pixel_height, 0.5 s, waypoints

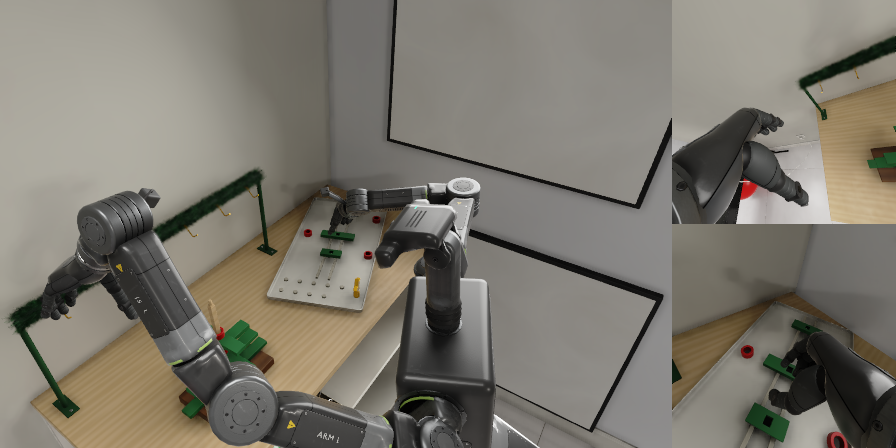R -30 938 1304, -42 90 5, 13 1 99, 23, tips 15 20 124, 16 73 126, 6 43 74, -10 40 66, -21 39 60. L -395 552 550, 0 100 0, 98 0 -21, 96, tips 15 12 123, 21 -106 124, 4 -106 125, -13 -107 122, -28 -104 102. Base. Camera 1031, -1 58 82, 100 2 0

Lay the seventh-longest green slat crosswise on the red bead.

R337228049500514499499t500499500i500499500m500500500r500500500l500500500 L098307479 B500500500
